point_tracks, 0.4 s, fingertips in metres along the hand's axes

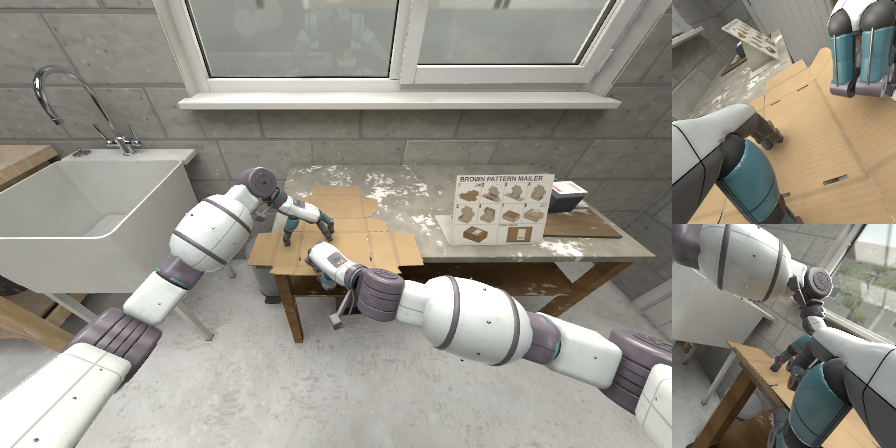R -59 127 670, -32 35 88, -52 -84 14, 2, tips 24 28 134, 30 52 80, 8 50 80. L -92 50 782, 2 74 68, -98 15 -13, 119, tips 22 12 151, 30 -130 153, 5 -130 154. Base. Head 0 43. Camera 1361, 0 -73 -68
0: (326.4, 258.4, 0.564)
1: (316.3, 270.7, 0.668)
2: (312.4, 263.9, 0.671)
3 thumb: (0.024, 0.028, 0.134)
4 index: (0.030, 0.052, 0.080)
5 middle: (0.008, 0.050, 0.080)
10: (303.6, 210.2, 0.701)
11: (286.7, 241.2, 0.773)
12: (328.0, 234.6, 0.791)
13 thumb: (0.022, 0.012, 0.151)
14 index: (0.030, -0.130, 0.153)
15 middle: (0.005, -0.130, 0.154)
base: (0.000, 0.000, 0.000)
head: (0.001, 0.751)

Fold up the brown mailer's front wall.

0: (327.0, 236.6, 0.577)
1: (316.9, 251.9, 0.681)
2: (313.4, 246.0, 0.684)
3 thumb: (0.024, 0.030, 0.133)
4 index: (0.030, 0.051, 0.080)
10: (304.0, 210.9, 0.717)
11: (287.3, 243.3, 0.781)
12: (327.8, 236.9, 0.801)
13 thumb: (0.022, 0.008, 0.152)
14 index: (0.030, -0.130, 0.154)
15 middle: (0.004, -0.130, 0.155)
